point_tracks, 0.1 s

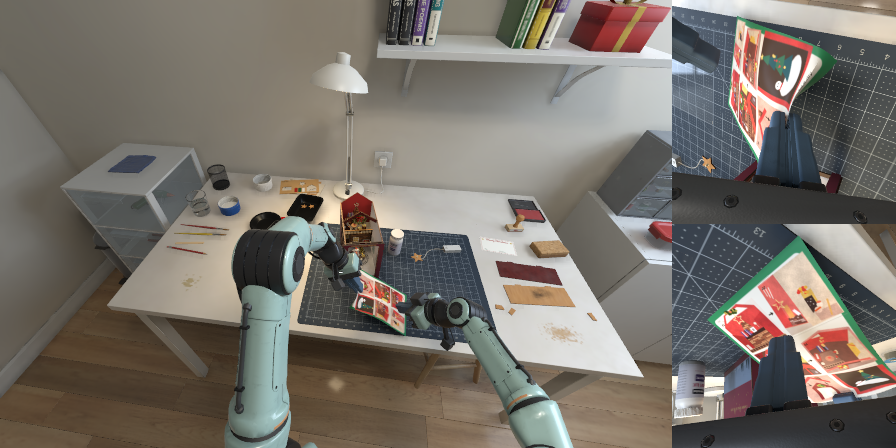R 195 247 824, -45 19 87, -74 46 -48, 0. L 66 188 832, 48 69 55, -87 27 42, 2. Camera 820, 0 -72 -69
0: (431.2, 310.0, 0.719)
1: (402.9, 304.6, 0.828)
2: (398.7, 308.7, 0.819)
10: (338.2, 261.6, 0.766)
11: (353.9, 286.8, 0.836)
12: (360.4, 285.5, 0.827)

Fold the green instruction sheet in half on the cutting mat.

0: (431.2, 310.1, 0.719)
1: (403.0, 304.6, 0.828)
2: (398.6, 308.8, 0.819)
10: (353.7, 249.3, 0.724)
11: (352.3, 276.8, 0.807)
12: (359.6, 277.2, 0.803)
